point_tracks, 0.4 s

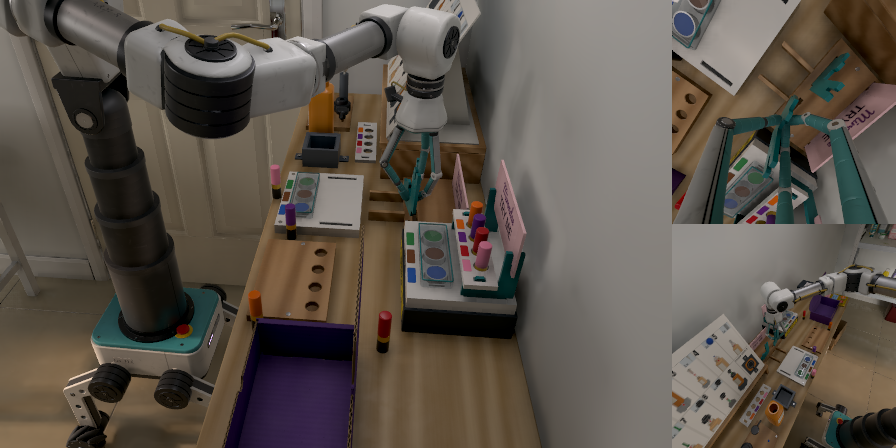R 140 -53 1005, -1 80 61, 100 -5 8, 0, tips 0 -9 198, 5 4 197, -2 4 198. Base. Camera 1486, 1 -79 -61
0: (418.0, 136.3, 0.933)
1: (405.8, 194.6, 1.005)
2: (416.8, 194.2, 1.006)
3: (0.000, -0.009, 0.198)
4: (0.005, 0.004, 0.197)
5: (-0.002, 0.004, 0.198)
base: (0.000, 0.000, 0.000)

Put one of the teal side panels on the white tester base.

0: (399.1, 133.0, 0.926)
1: (379.8, 195.2, 0.989)
2: (407.2, 188.0, 1.009)
3: (0.000, 0.016, 0.187)
4: (-0.024, -0.014, 0.181)
5: (0.028, -0.016, 0.180)
